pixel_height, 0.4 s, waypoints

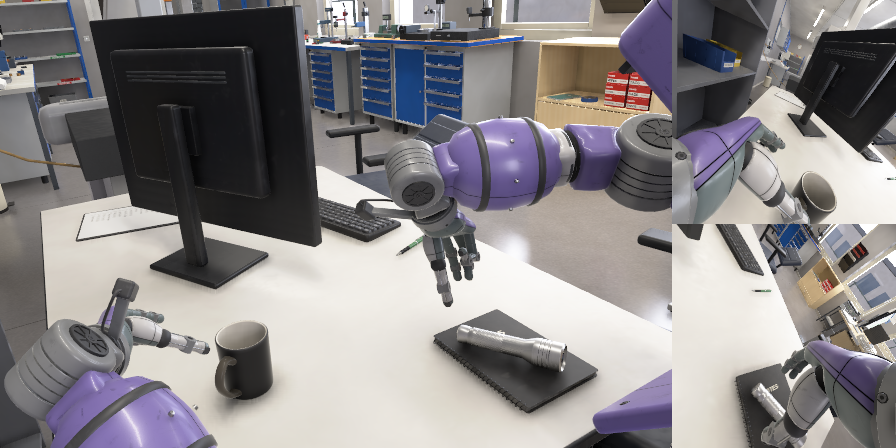R 155 406 706, 20 96 -18, 44 8 90, 78, tips 15 0 124, 24 93 125, 6 94 125, -10 40 66. L -241 387 586, 53 57 63, 77 0 -64, 92, tips 15 7 124, 21 -98 127, 4 -101 125, -12 -101 122. Camera 545, -3 38 92, 100 7 0

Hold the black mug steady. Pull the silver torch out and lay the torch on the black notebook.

done
